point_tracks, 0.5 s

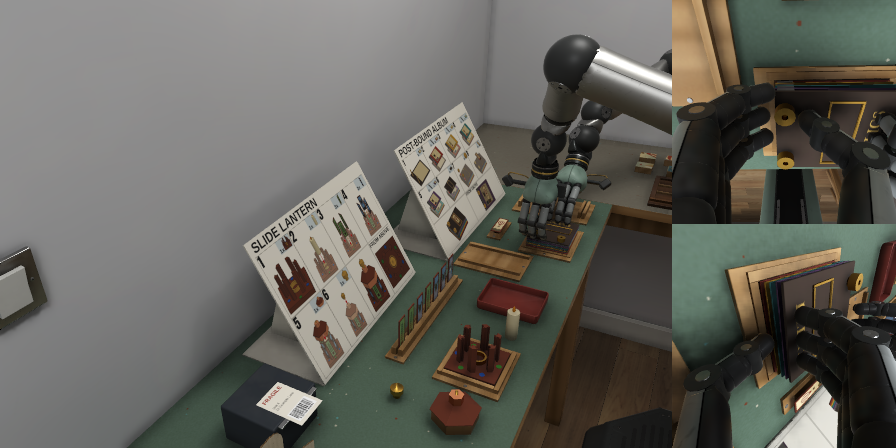R 581 -12 1544, -35 92 -18, -40 -32 -86, 18, tips 0 -18 145, 23 18 147, 0 18 147, -23 18 146. L 496 13 1466, 4 88 47, 60 -40 70, 24, tips 0 22 144, 23 -16 145, 0 -20 147, -23 -16 146. Base. Camera 785, -5 -88 -47
0: (571.3, 176.6, 1.566)
1: (559.2, 220.8, 1.561)
2: (558.0, 215.9, 1.528)
3: (0.000, -0.018, 0.145)
4: (0.023, 0.018, 0.147)
5: (0.000, 0.018, 0.147)
6: (-0.023, 0.018, 0.146)
10: (541.8, 184.0, 1.410)
11: (539.1, 224.7, 1.482)
12: (532.7, 232.0, 1.451)
13: (0.000, 0.022, 0.144)
14: (0.023, -0.016, 0.145)
15: (0.000, -0.020, 0.147)
16: (-0.023, -0.016, 0.146)
base: (0.000, 0.000, 0.000)

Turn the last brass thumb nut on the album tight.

0: (571.4, 177.6, 1.567)
1: (559.3, 221.8, 1.561)
2: (558.1, 217.2, 1.530)
4: (0.023, 0.017, 0.147)
5: (0.000, 0.017, 0.147)
6: (-0.023, 0.017, 0.147)
10: (541.7, 184.2, 1.410)
11: (529.5, 224.9, 1.484)
12: (542.7, 232.3, 1.449)
13: (0.000, 0.022, 0.145)
14: (0.023, -0.020, 0.146)
16: (-0.023, -0.020, 0.147)
